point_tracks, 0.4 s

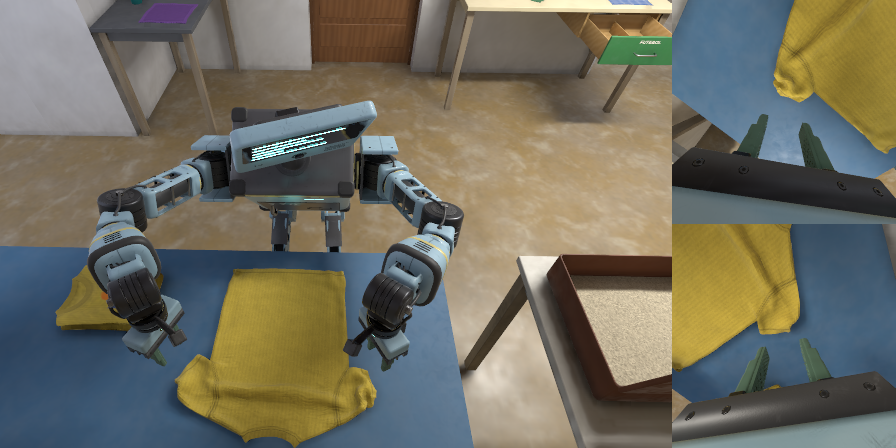R -360 271 850, -1 72 70, -37 65 -67, 44. L 93 280 844, 0 71 70, -47 -62 63, 44. Base. Camera 1000, 0 -65 -76
0: (150.1, 318.0, 0.766)
1: (177.4, 336.1, 0.871)
2: (158.2, 361.6, 0.828)
10: (382.9, 323.8, 0.760)
11: (370.3, 341.5, 0.865)
12: (386.5, 366.4, 0.824)
base: (0.000, 0.000, 0.000)

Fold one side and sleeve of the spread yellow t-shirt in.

0: (151.1, 319.0, 0.766)
1: (178.2, 336.8, 0.871)
2: (159.0, 362.3, 0.828)
10: (384.0, 324.9, 0.760)
11: (371.2, 342.3, 0.865)
12: (387.4, 367.3, 0.824)
base: (0.035, 0.042, -0.001)
